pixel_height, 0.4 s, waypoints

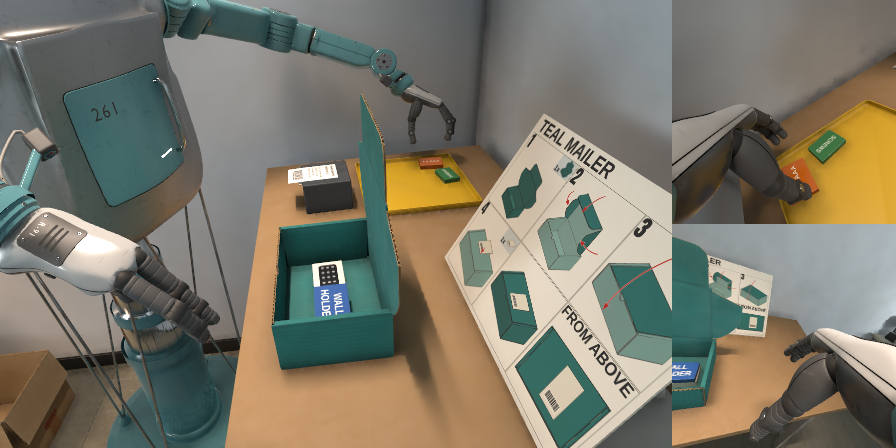R -195 280 332, 26 92 28, 86 -8 -51, 96, tips 15 -12 123, 21 106 124, 4 106 125. L 207 426 1102, 3 94 -34, -100 4 3, 72, tips 15 -3 124, 21 -90 125, 4 -90 125. Base. Camera 512, -5 52 86, 100 9 0

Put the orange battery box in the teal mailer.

R161306232t500500500i500500500m500500500 L429158021500500500501t500500500i500499500m500500500 B500500500
